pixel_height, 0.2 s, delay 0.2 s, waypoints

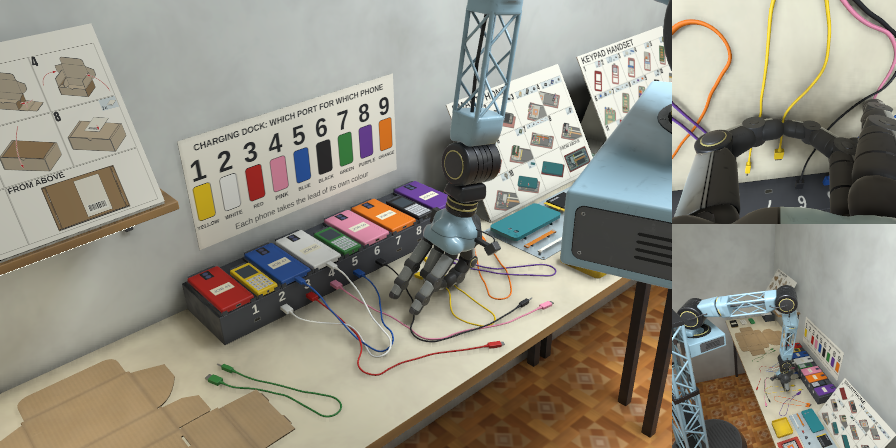R 158 806 1167, -19 98 -1, -78 -15 -61, 0, tips 0 -12 158, 30 108 170, 0 7 161, -30 107 171. Base. Camera 822, -4 48 88, 100 8 0

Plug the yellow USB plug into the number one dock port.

R444286017499500501500t500503498i500497502m500495497r500499500 B500500499
